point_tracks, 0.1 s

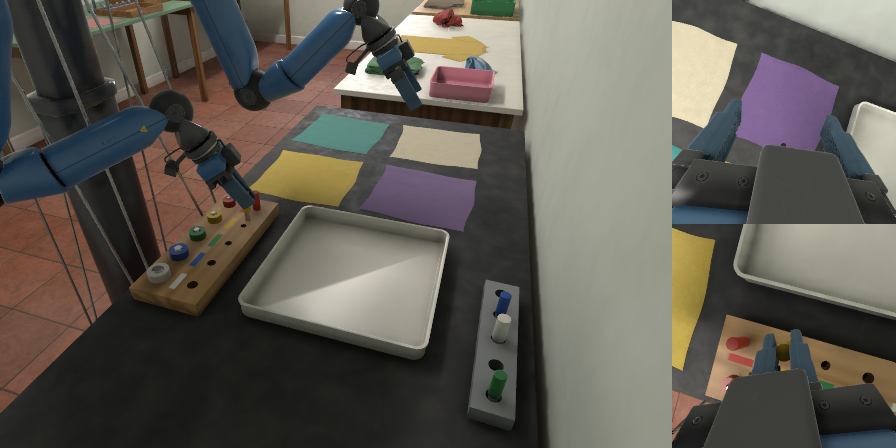R -187 -54 922, 49 67 55, 12 57 -81, 17. L 179 -296 1016, 57 72 41, -14 57 -81, 92. Base. Camera 594, 0 -82 -58
0: (207.9, 153.6, 0.856)
1: (245.7, 192.8, 0.937)
2: (245.0, 202.0, 0.907)
10: (385.9, 48.2, 0.967)
11: (413.1, 102.7, 0.970)
12: (413.1, 86.3, 1.061)
base: (0.000, 0.000, 0.000)

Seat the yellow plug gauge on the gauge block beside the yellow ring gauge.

0: (204.0, 158.1, 0.869)
1: (241.4, 197.1, 0.947)
2: (240.7, 204.7, 0.923)
10: (386.2, 48.4, 0.967)
11: (413.3, 102.8, 0.971)
12: (413.3, 86.4, 1.061)
